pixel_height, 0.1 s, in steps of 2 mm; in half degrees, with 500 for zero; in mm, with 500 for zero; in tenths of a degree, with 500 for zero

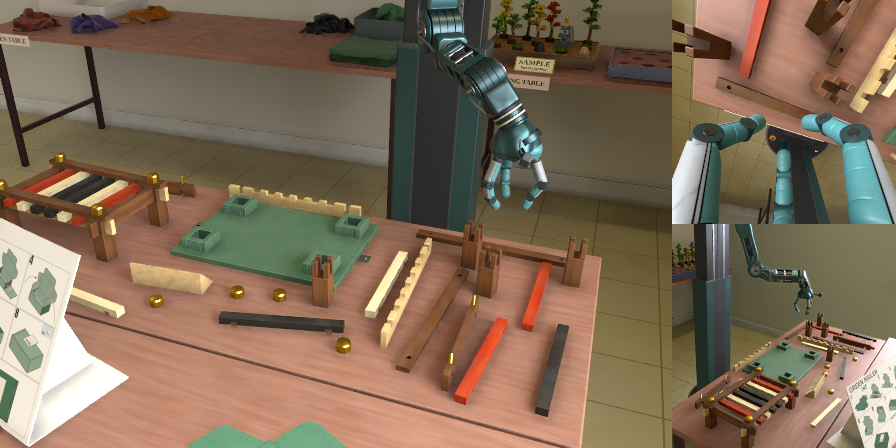R 342 591 1212, 0 100 0, -85 0 53, 49, tips 0 -33 152, 28 16 152, -28 16 152. Base. Camera 1466, 0 47 88, 100 0 0

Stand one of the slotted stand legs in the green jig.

R508197438500500500501t500500500i501500499m499500499 B556500500
